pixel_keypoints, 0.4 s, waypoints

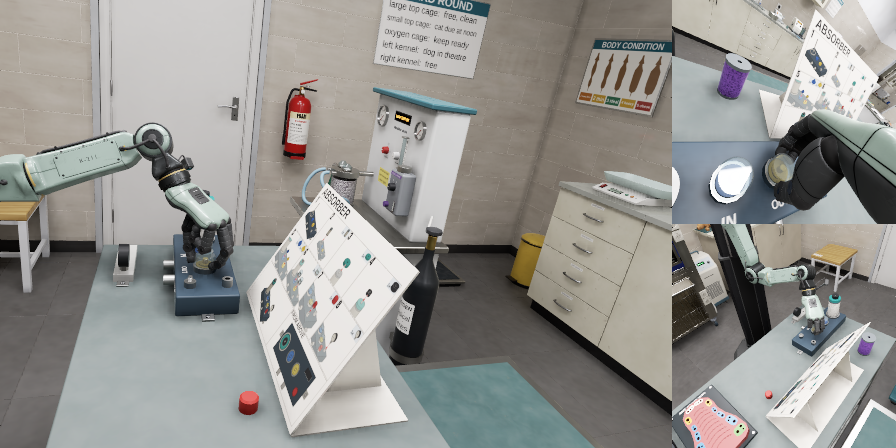R -281 73 1025, -14 93 33, 93 24 -28, 34, tips 10 28 148, 32 80 150, 7 81 149, -13 52 67. Base. Camera 524, 15 -93 -33

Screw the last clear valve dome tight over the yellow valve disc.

R373470500363545498379553501t499500500i500501500m501500499r500499500 B500500501
